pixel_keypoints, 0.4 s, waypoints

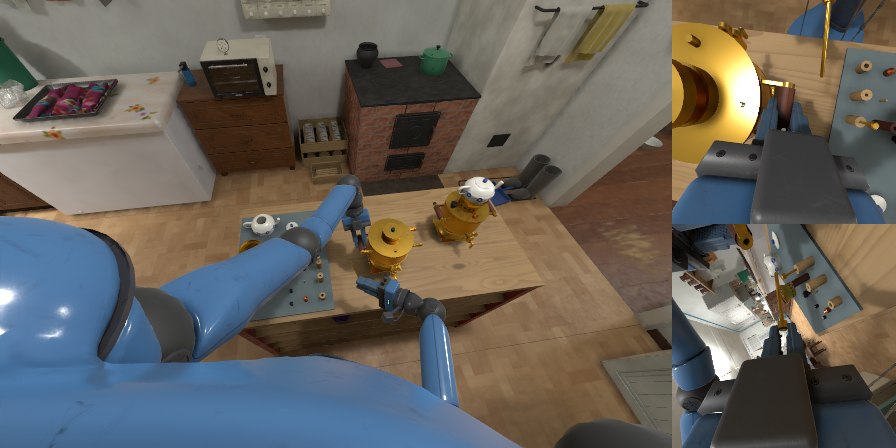R 82 193 792, -82 -23 53, 13 82 56, 12. L 91 70 893, 22 88 43, -98 21 7, 21. Base. Head 14 56. Camera 945, 0 -56 -83

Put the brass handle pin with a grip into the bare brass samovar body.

R563621503530589503530592499 L517483500521527499526526501 B500500500
